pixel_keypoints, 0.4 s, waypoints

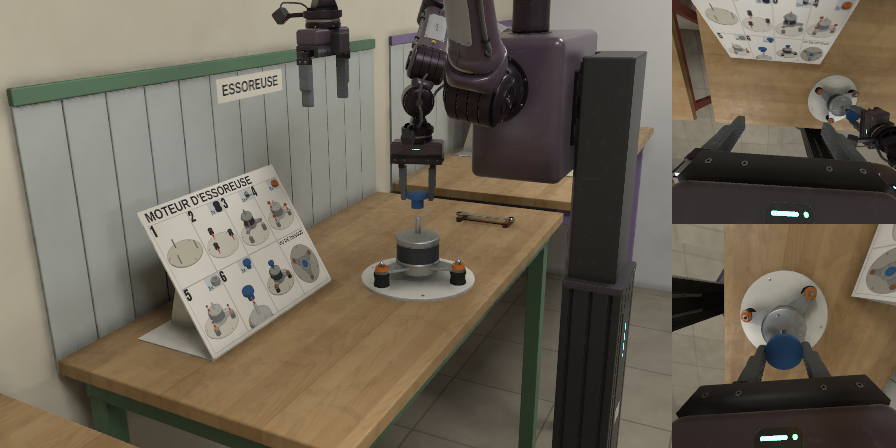R 181 -66 1545, 3 95 31, -97 -5 25, 49. L -19 -237 1286, 4 95 31, 52 -28 81, 110. Base. Camera 619, -3 -95 -31

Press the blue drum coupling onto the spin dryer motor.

R580380502593459503567459502 L486207500507301500470315500 B500500500
